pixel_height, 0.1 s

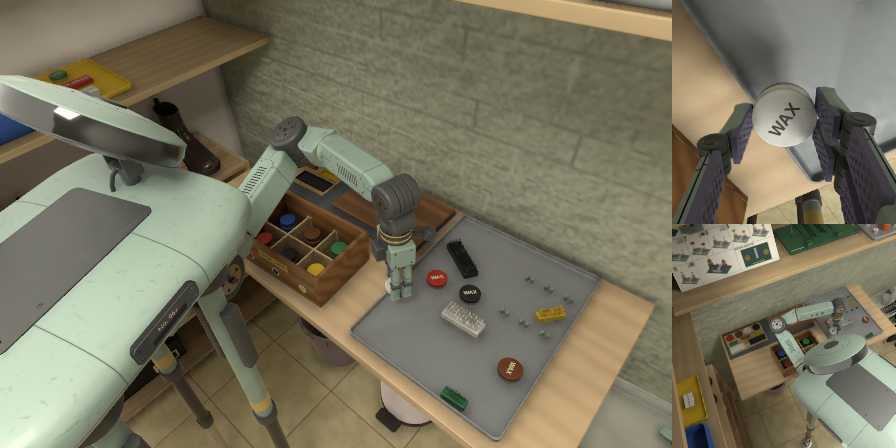R 65 779 627, 1 100 0, 27 0 -96, 46. Base. Camera 864, -6 69 73, 100 8 0

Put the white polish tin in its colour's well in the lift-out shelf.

R387258115500510501491 B500500500
